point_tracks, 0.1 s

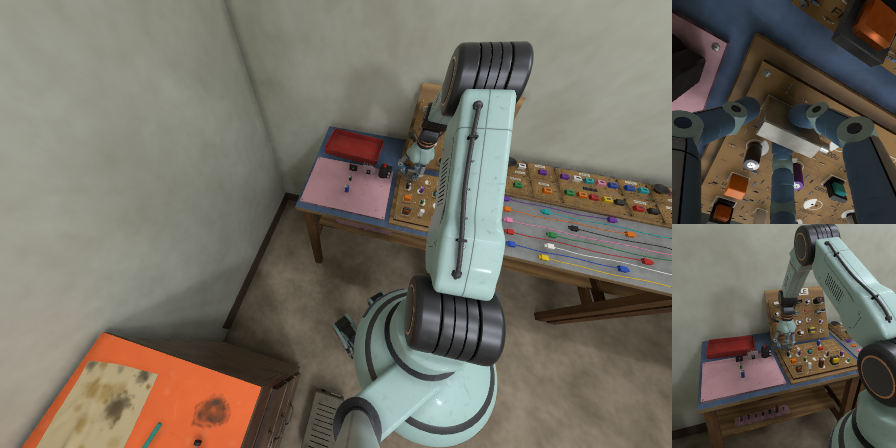R 306 -205 901, 0 48 88, 96 24 -12, 24, tips 0 -31 147, 13 6 147, -13 6 147. Base. Head -32 61. Camera 728, 0 -48 -87
0: (421.2, 149.3, 0.796)
1: (405.6, 171.0, 0.904)
2: (416.5, 173.2, 0.898)
3: (0.000, -0.031, 0.147)
4: (0.013, 0.006, 0.147)
5: (-0.013, 0.006, 0.147)
base: (0.000, 0.000, 0.000)
head: (-0.557, 1.065)

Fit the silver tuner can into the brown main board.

0: (421.2, 149.2, 0.795)
1: (405.6, 170.9, 0.903)
2: (416.6, 173.2, 0.898)
3: (0.000, -0.032, 0.147)
4: (0.014, 0.006, 0.147)
5: (-0.014, 0.006, 0.147)
head: (-0.557, 1.063)
